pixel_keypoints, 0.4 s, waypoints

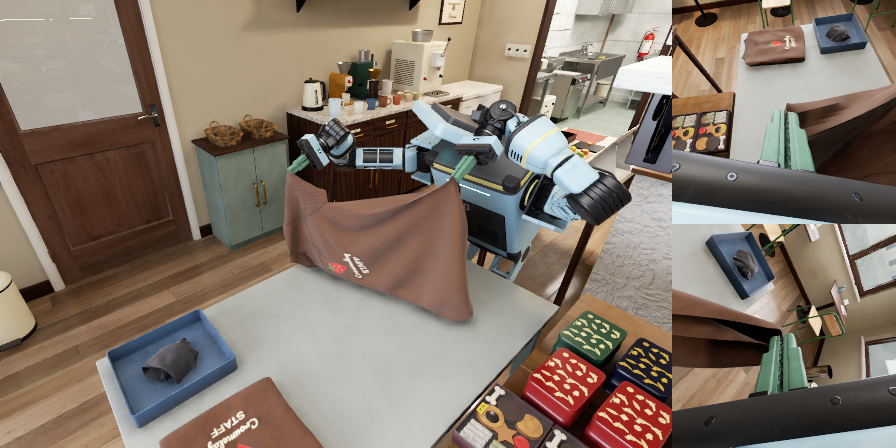R -140 -172 1186, -68 66 -31, -47 -72 -51, 2. L 314 -124 959, -62 77 -16, -46 -19 87, 2. Base. Camera 1649, 0 -86 -51

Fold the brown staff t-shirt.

R482385500456421498455416502 L645377500617427496622428503 B500500500
